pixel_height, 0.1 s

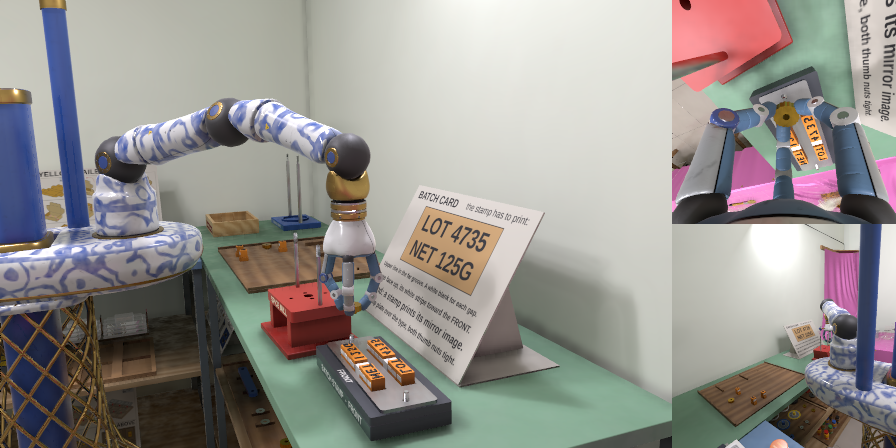R 15 315 931, -1 100 0, 82 0 -57, 22, tips 0 -18 146, 20 10 146, -15 8 146. Base. Camera 422, -1 18 98, 100 3 0

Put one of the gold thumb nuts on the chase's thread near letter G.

R350305104500500500485t500506497i489493494m507499497
